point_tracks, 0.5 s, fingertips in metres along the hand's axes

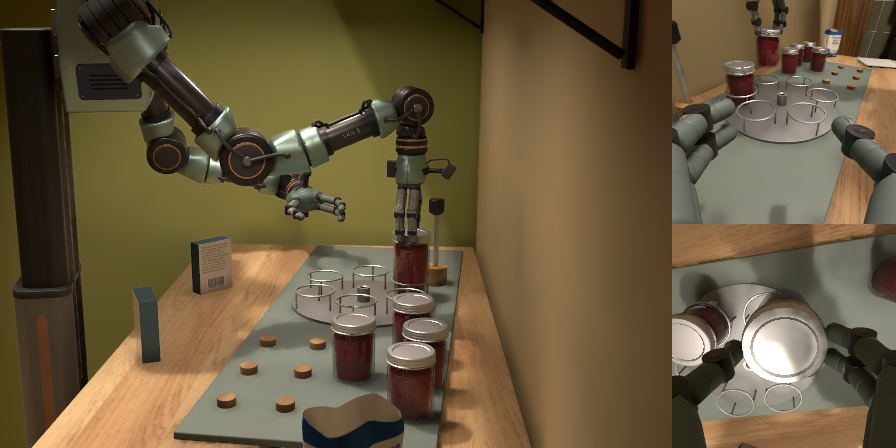R 142 12 1680, 1 97 23, -26 22 -94, 64, tips 0 -41 145, 12 41 146, -12 40 146. L -36 -21 2027, 34 33 -88, -94 8 -33, 79, tips 0 49 146, 12 -47 146, -12 -47 147. Base. Camera 587, -1 -97 -23
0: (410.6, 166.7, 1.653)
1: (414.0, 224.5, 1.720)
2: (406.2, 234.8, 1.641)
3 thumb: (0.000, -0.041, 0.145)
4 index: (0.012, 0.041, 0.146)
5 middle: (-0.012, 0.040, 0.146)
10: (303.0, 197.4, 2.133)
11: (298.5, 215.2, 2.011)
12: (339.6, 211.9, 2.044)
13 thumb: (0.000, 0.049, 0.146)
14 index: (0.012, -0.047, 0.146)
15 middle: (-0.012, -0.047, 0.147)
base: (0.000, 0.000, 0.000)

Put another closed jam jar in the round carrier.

0: (405.9, 173.2, 1.687)
1: (408.1, 230.5, 1.748)
2: (401.9, 239.0, 1.683)
3 thumb: (0.000, -0.017, 0.140)
4 index: (0.012, 0.021, 0.143)
5 middle: (-0.012, 0.021, 0.143)
10: (302.9, 197.4, 2.133)
11: (298.4, 215.2, 2.011)
12: (339.7, 211.9, 2.044)
14 index: (0.012, -0.048, 0.146)
15 middle: (-0.012, -0.048, 0.146)
